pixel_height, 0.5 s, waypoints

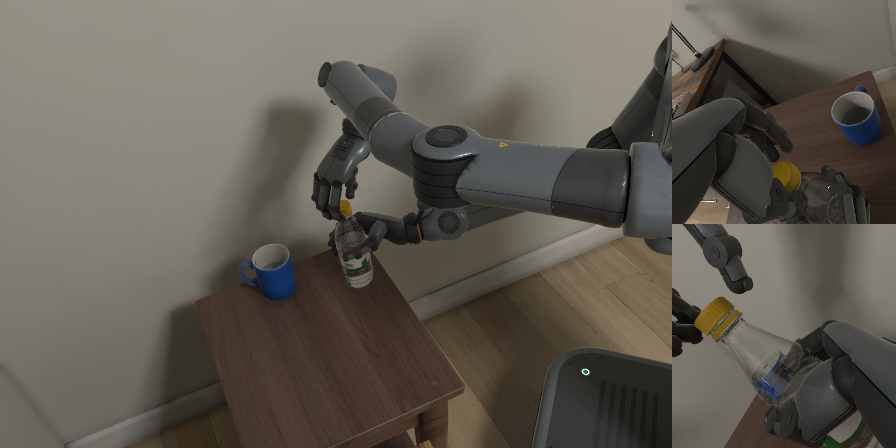R -100 874 908, -79 18 -59, -60 0 80, 27, tips 17 24 122, 25 68 123, 6 67 123, -15 73 120. L -91 764 925, 0 100 1, 67 -1 74, 43, tips 17 -17 123, 26 -76 125, 6 -77 125, -15 -77 122. Camera 987, -8 66 75, 99 13 0

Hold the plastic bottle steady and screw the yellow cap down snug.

R340248112500499501486t502521495i500488497m500492497r499497500 L337202223500437500488t500495500i499507500m500507500r500508499
